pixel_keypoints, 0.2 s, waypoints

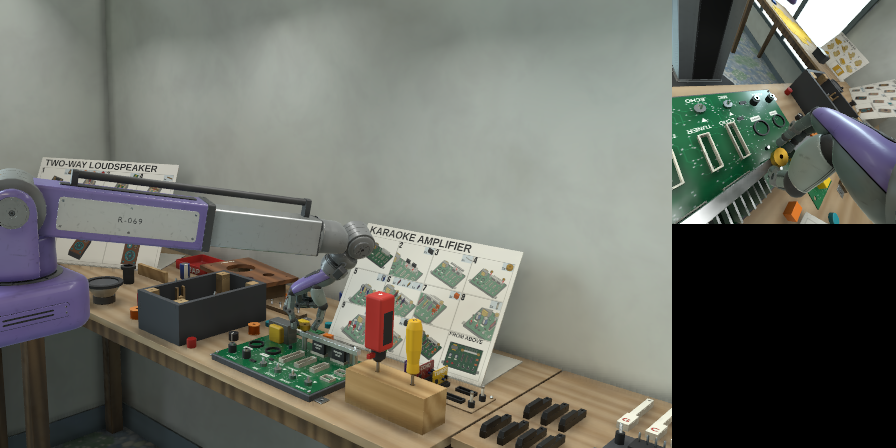R -70 225 1691, -2 98 21, -97 -8 25, 30, tips 15 25 122, 24 70 123, 6 70 123, -8 31 78, -18 32 70. Base. Camera 646, 3 -98 -21

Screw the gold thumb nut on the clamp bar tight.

R469571501479649500457645499t500500500i500500500m500500500l501500500 B500500500
